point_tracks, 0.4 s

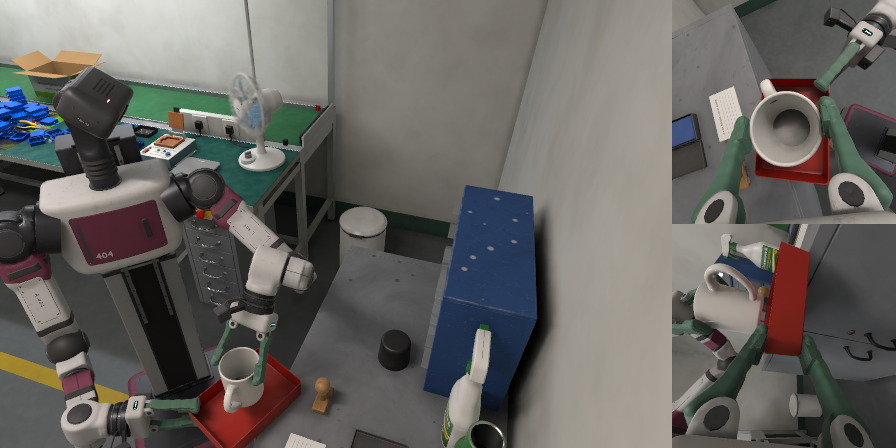R -296 391 909, 98 -1 18, -10 80 59, 36. L -190 279 855, -29 96 4, -90 -28 34, 81. Camera 1743, 0 -80 -61
0: (130.1, 417.1, 0.887)
1: (190.8, 404.4, 0.893)
2: (193.3, 419.1, 0.926)
10: (254.5, 307.9, 0.850)
11: (216.3, 356.3, 0.873)
12: (259.1, 376.9, 0.838)

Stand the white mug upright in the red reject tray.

0: (129.9, 416.9, 0.888)
1: (191.4, 408.9, 0.903)
2: (192.3, 414.3, 0.915)
10: (253.3, 317.2, 0.874)
11: (218.0, 365.0, 0.895)
12: (255.8, 383.5, 0.863)
